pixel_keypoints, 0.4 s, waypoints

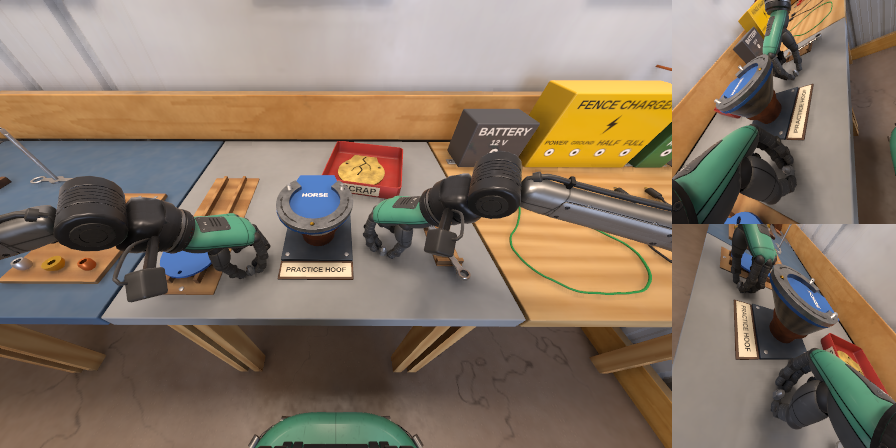R 94 47 442, -1 68 73, -79 -46 41, 19, tips 15 29 125, 23 64 125, 6 62 125, -10 40 66, -21 39 60. L -159 81 411, 0 67 74, -79 46 -41, 15, tips 15 -31 125, 24 -60 126, 6 -61 126, -10 -40 66, -21 -39 60. Base. Head 0 34. Camera 371, 0 -68 -73

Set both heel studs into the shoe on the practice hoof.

R559466501551539509541530493t500508499i500491500m500491500r500500500l500500499 L390499502408569509419560495t500497500i500504500m500509500r500500499l500500499 B500500500
